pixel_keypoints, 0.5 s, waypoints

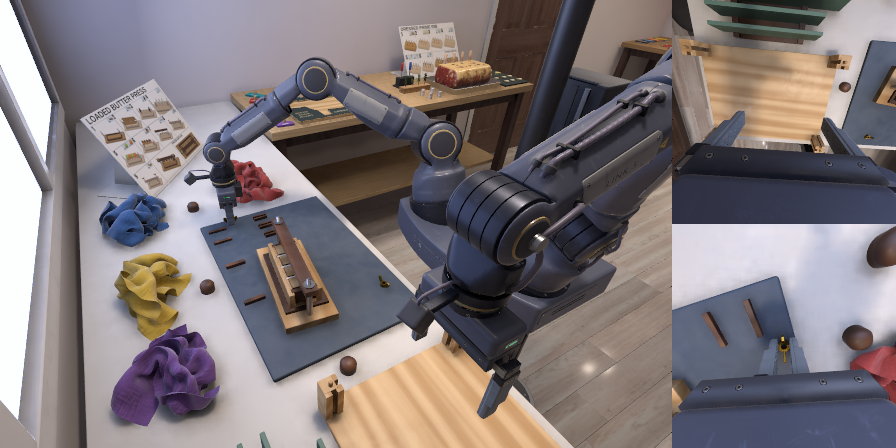R -310 -15 1149, -1 81 58, -32 -56 77, 15. L 142 175 484, -2 81 58, -48 -52 71, 110. Base. Camera 1486, 2 -81 -58

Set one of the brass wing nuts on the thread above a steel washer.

R390427478396485483397479474 L634607500 B500500500
